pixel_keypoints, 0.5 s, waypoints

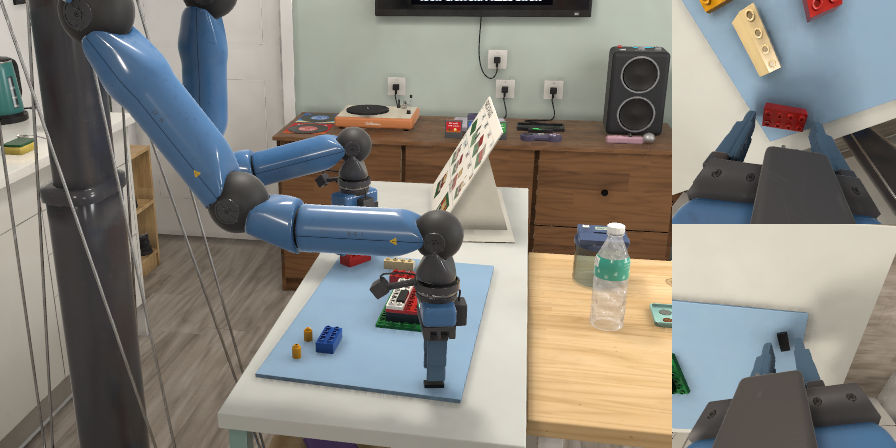R 156 226 1321, 1 94 34, 1 34 -94, 30. L 42 44 1821, 2 94 33, -76 23 -61, 77. Base. Camera 700, -2 -94 -33

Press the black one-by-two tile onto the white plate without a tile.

R598623507595719498598732514 L517451500 B500500500
